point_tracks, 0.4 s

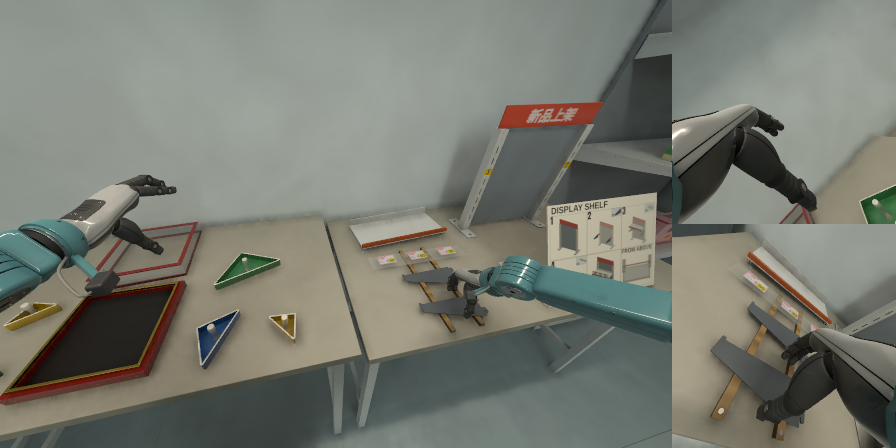R 351 216 639, 1 85 53, 0 -53 85, 78, tips 15 1 125, 21 93 125, 4 93 125. L -330 -10 426, 4 18 98, -4 98 -18, 96, tips 15 12 123, 21 -106 124, 4 -106 125. Base. Head -12 35. Camera 588, 0 -82 -57
0: (471.5, 267.7, 0.575)
1: (466.6, 313.8, 0.597)
2: (450.6, 285.6, 0.680)
3: (0.015, 0.001, 0.125)
4: (0.021, 0.093, 0.125)
5: (0.004, 0.093, 0.125)
10: (90.6, 200.3, 0.308)
11: (155.7, 248.3, 0.416)
12: (166.3, 188.5, 0.436)
13: (0.015, 0.012, 0.123)
14: (0.021, -0.106, 0.124)
15: (0.004, -0.106, 0.125)
base: (0.000, 0.000, 0.000)
head: (-0.209, 0.610)

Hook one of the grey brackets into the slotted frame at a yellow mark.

0: (469.6, 270.8, 0.581)
1: (464.9, 316.4, 0.604)
2: (449.3, 288.2, 0.687)
3: (0.015, 0.000, 0.125)
10: (90.5, 200.3, 0.308)
11: (155.6, 248.4, 0.415)
12: (166.3, 188.5, 0.436)
